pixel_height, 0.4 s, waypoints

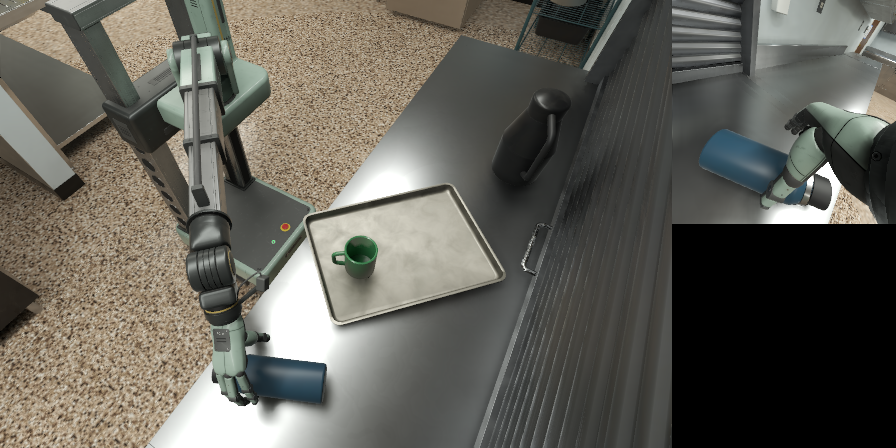R -161 773 193, 30 95 -4, -12 0 -99, 96, tips 15 -12 123, 21 106 124, 4 107 125, -12 107 122. Camera 886, -1 82 57, 100 1 0

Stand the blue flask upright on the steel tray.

R275376038500500499500t500499500i500500500m500501500
